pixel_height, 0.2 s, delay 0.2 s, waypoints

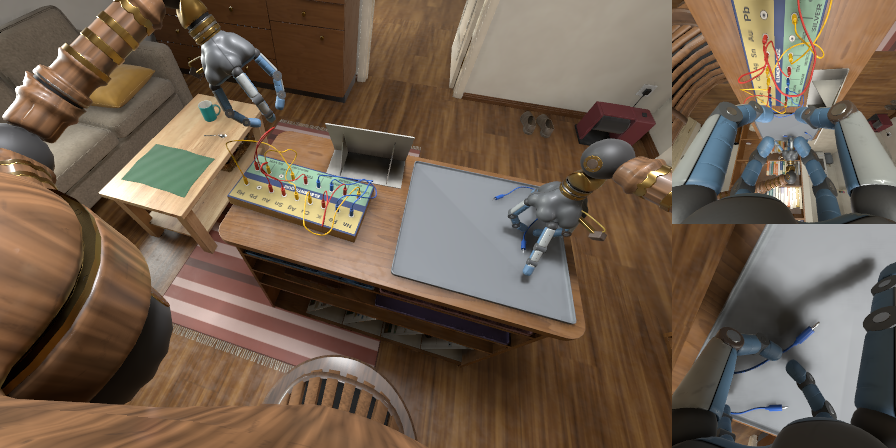R 559 696 435, 0 100 0, -91 0 42, 15, tips 0 -17 163, 144 0 160, 0 18 163, -146 0 157. L -173 429 617, 49 86 -16, -37 37 86, 50, tips 0 35 179, 34 0 178, 0 -35 179, -35 0 179. Base. Camera 722, 0 83 55, 100 0 0

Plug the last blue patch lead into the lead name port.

R538220065501520500501t500500500i502500498m500500500r500500500 L265111293500500500501t500501499i500500500m500500500r500500500 B500500500
